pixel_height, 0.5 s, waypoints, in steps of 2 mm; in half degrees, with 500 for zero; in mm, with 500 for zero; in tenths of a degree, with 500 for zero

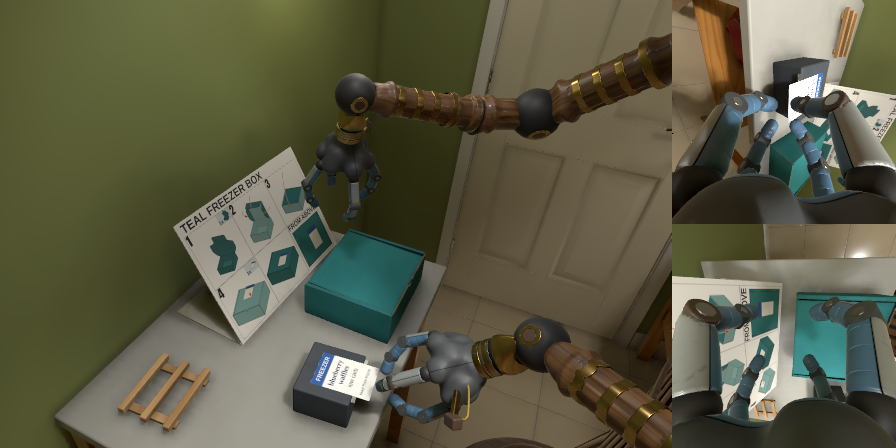R 33 635 989, -7 98 18, 32 20 -93, 100, tips 0 -60 179, 60 0 178, 0 60 179, -60 0 179. L 135 756 552, -70 68 23, -68 -52 -52, 34, tips 0 27 179, 26 0 178, 0 -26 179, -26 0 179. Base. Camera 1671, 2 59 81, 100 -4 0

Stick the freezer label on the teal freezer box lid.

R338196518500500500499t500499500i500499501m500500500r500500500 L375382452502501507500t500500500i500500500m500499500r500500500 B500500500
